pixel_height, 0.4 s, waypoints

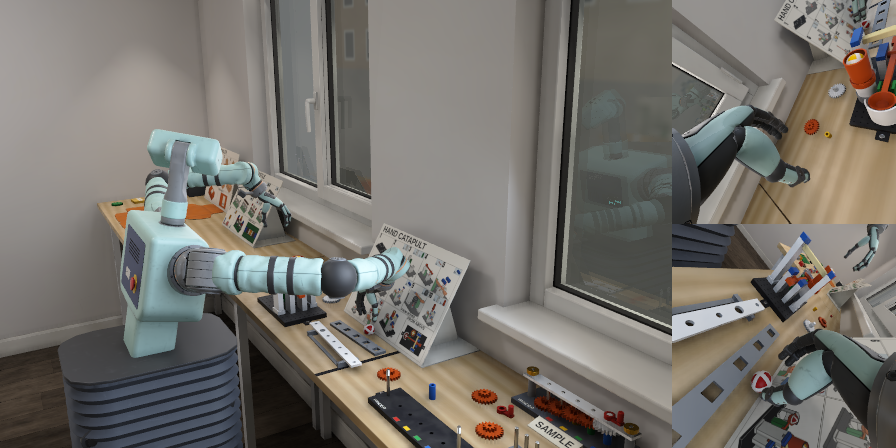R 67 751 1704, 0 100 0, -55 0 83, 45, tips 12 10 105, 18 68 105, 3 68 105. L -226 598 2139, 0 100 0, -100 0 4, 57, tips 12 -5 105, 18 -74 105, 3 -74 105. Base. Camera 816, -1 27 96, 100 3 0

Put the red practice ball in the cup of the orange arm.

R368326026500500500501t500500500i500500500m500500500 L274223218t500500500i500500500m500500500 B500500500
